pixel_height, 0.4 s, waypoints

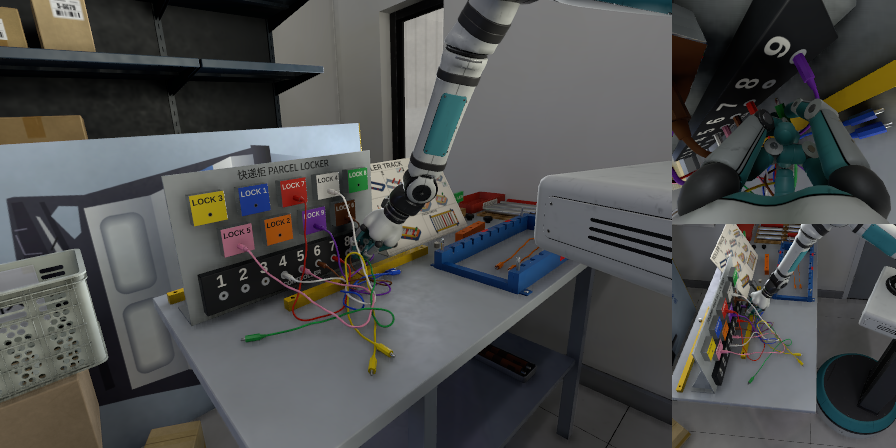R 42 324 857, -54 76 36, 36 59 -72, 25, tips 0 16 122, 11 -1 145, -15 -21 75, 12 -15 97, -13 -2 146. Base. Camera 386, -2 27 96, 100 7 0

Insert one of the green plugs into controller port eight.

R354253058499497499507t500512479i485501491m502503516r500498495l515501492 B501500500
